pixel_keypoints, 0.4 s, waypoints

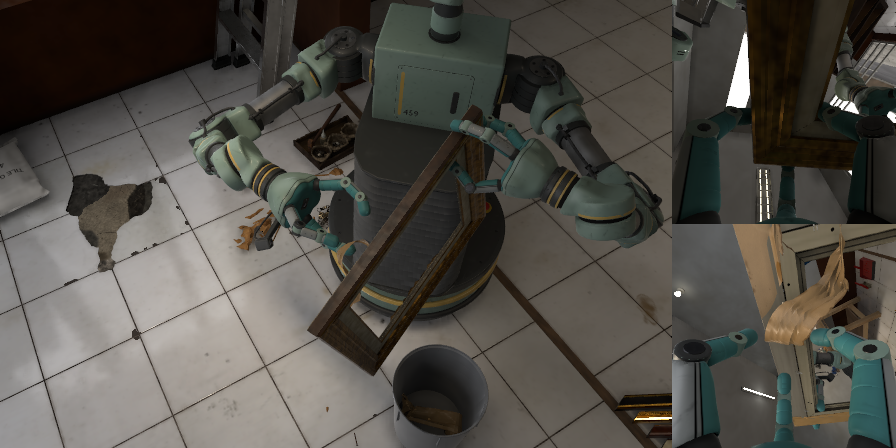R 19 14 908, 77 50 -40, 57 -25 78, 67, tips 0 -42 144, 36 21 143, -36 21 144. L 205 -138 941, -78 -51 37, -35 84 41, 76, tips 0 46 146, 33 -24 146, -46 -20 146. Camera 1713, -1 -59 -81

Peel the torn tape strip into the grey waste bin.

R471473484516539485543521481t500506496i497498499m502498499 L694422499615402495638335503t500462488i461528478m550522478
